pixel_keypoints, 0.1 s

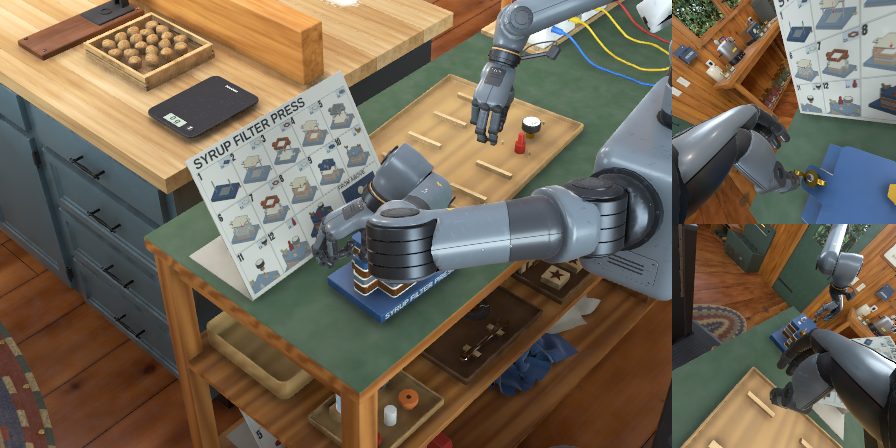R 323 -188 1922, 3 76 65, -51 57 -65, 30, tips 17 24 123, 26 70 124, 6 70 125, -13 40 67. L 16 56 1722, 3 76 65, 99 -12 11, 47, tips 14 -13 124, 26 -76 124, 6 -76 125, -13 -40 67. Base. Camera 1294, -3 -76 -65

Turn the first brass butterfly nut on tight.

R661286500660353499651370501t500500500i500500500m500499499r500500500 L501464505516537504490542505t501493500i500500500m500500500r500500500 B500500500
